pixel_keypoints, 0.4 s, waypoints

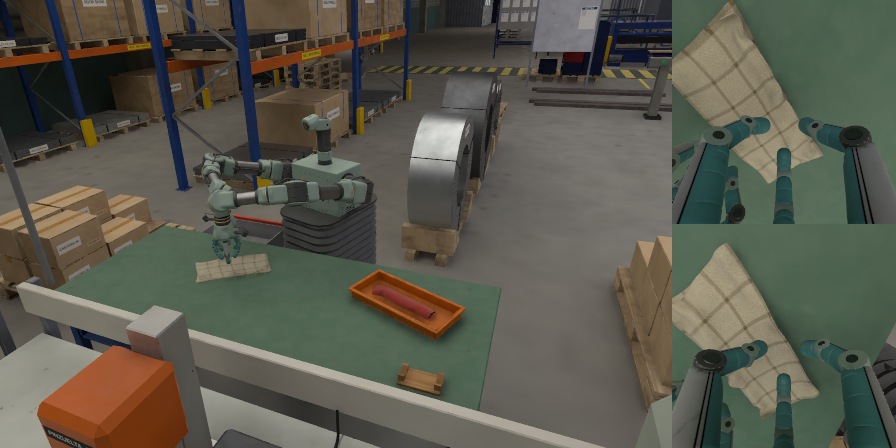R -449 90 1914, 3 90 43, 72 -32 61, 44, tips 0 -30 147, 26 15 146, -26 15 146. L -423 130 1800, 3 90 43, 23 41 -88, 38, tips 0 28 146, 23 -13 146, -24 -14 146. Base. Camera 1814, -3 -90 -43

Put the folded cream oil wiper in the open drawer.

R391509513389550513401542513t500500500i500500500m500500500 L388509501392556498392544504t500501500i501499500m499500500 B500500500
